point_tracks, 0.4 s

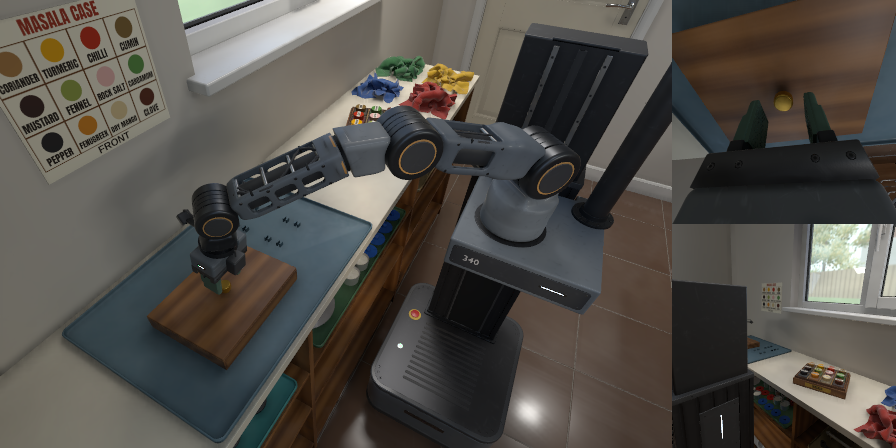R -228 104 772, -15 66 73, 47 -60 64, 46. Base. Camera 703, 2 -72 -69
0: (217.2, 236.7, 0.684)
1: (210.2, 286.4, 0.751)
2: (232.1, 263.6, 0.794)
base: (0.000, 0.000, 0.000)

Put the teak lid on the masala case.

0: (217.0, 237.8, 0.687)
1: (210.0, 287.1, 0.754)
2: (231.9, 264.4, 0.797)
